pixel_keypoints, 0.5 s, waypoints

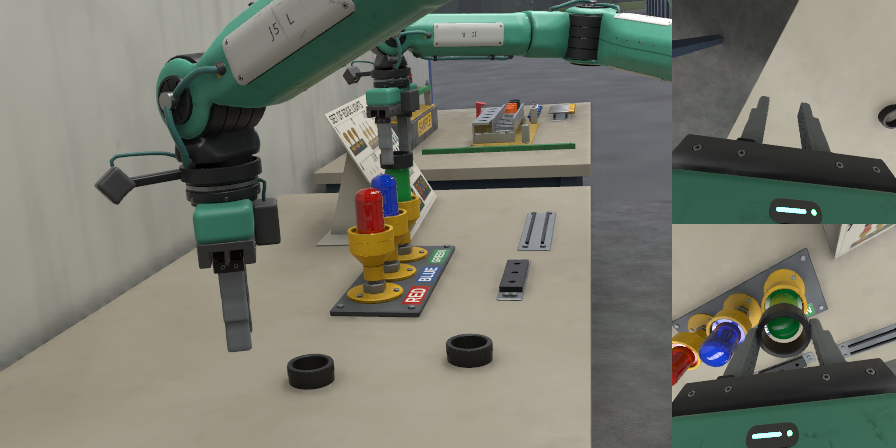R 108 -124 1539, 8 97 23, 53 -24 82, 58. L -86 93 771, 8 97 22, -8 -22 97, 34. Base. Camera 442, -8 -97 -23

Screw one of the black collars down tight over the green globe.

R556332506552438508570426505 L388459500404639500402670500 B500500500
